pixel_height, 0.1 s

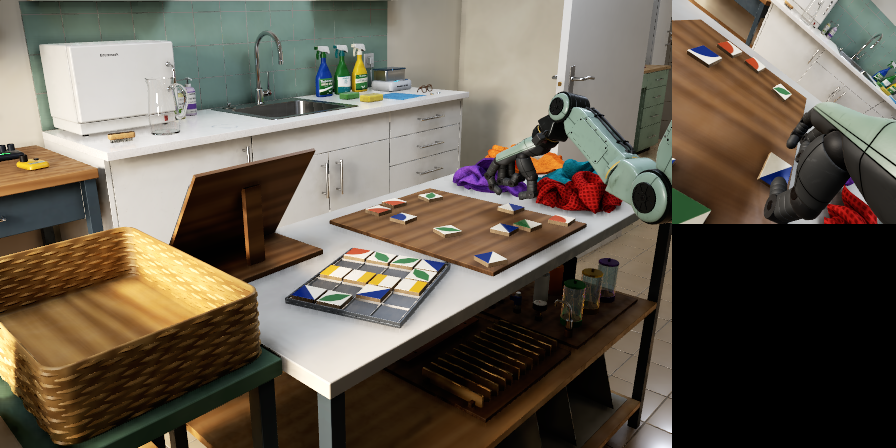R 430 441 1466, 0 100 -1, -64 0 76, 31, tips 21 22 130, 21 91 132, 8 52 89, -13 48 79. Base. Camera 488, -1 32 95, 100 2 0

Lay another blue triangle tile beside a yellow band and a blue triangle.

R510199038501501500500t500499501i500500500m500500499r500500500 B500500500
